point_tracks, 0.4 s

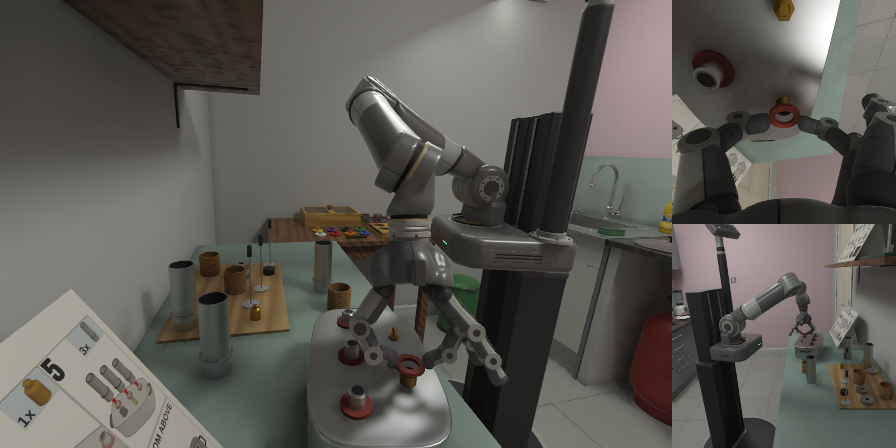R 104 197 439, 0 100 -3, 100 0 -3, 33, tips 0 -29 158, 30 107 170, 0 27 161, -30 107 170. Base. Camera 419, 4 -97 -24
0: (408.3, 277.4, 0.442)
1: (390.0, 362.9, 0.439)
2: (428.3, 363.2, 0.438)
3: (0.000, -0.029, 0.158)
4: (0.030, 0.107, 0.170)
5: (0.000, 0.027, 0.161)
6: (-0.030, 0.107, 0.170)
base: (0.000, 0.000, 0.000)

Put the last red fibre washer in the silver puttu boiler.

0: (407.4, 286.4, 0.445)
1: (394.5, 371.4, 0.442)
2: (421.9, 371.6, 0.441)
3: (0.000, -0.027, 0.157)
4: (0.030, 0.106, 0.170)
5: (0.000, 0.023, 0.159)
6: (-0.030, 0.106, 0.170)
